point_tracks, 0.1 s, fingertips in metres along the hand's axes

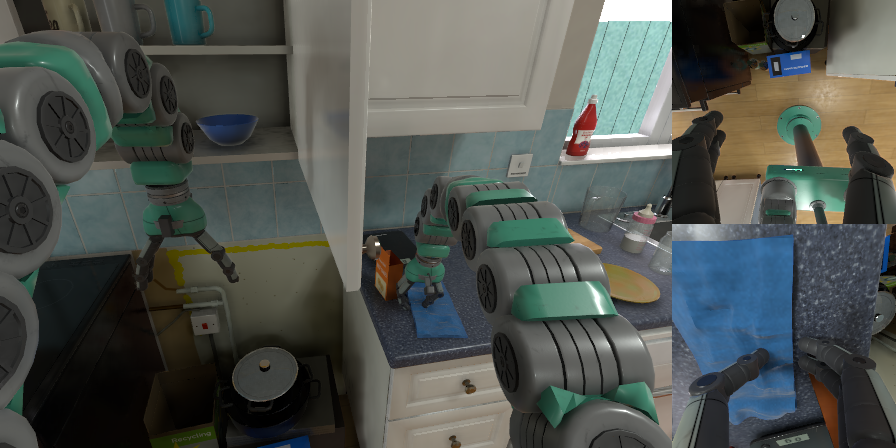R 208 205 918, -6 82 57, -100 -6 -2, 31, tips 0 -25 145, 12 24 146, -12 24 147. L -255 92 610, 0 89 46, 100 -3 6, 126, tips 0 75 145, 12 -74 147, -12 -74 147. Camera 1521, 0 -89 -46
0: (424.5, 267.3, 0.849)
1: (424.8, 302.2, 0.919)
2: (405.2, 301.0, 0.918)
3 thumb: (0.000, -0.025, 0.145)
4 index: (0.012, 0.024, 0.146)
5 middle: (-0.012, 0.024, 0.147)
10: (173.0, 213.3, 0.556)
11: (230.4, 274.2, 0.615)
12: (144.0, 277.6, 0.606)
13 thumb: (0.000, 0.075, 0.145)
14 index: (0.012, -0.074, 0.147)
15 middle: (-0.012, -0.074, 0.147)

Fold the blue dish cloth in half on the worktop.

0: (424.9, 268.3, 0.850)
1: (423.3, 303.0, 0.920)
2: (406.7, 301.9, 0.919)
3 thumb: (0.000, -0.020, 0.144)
4 index: (0.012, 0.019, 0.145)
5 middle: (-0.012, 0.019, 0.146)
10: (173.1, 213.3, 0.556)
11: (230.4, 274.2, 0.615)
12: (144.0, 277.6, 0.606)
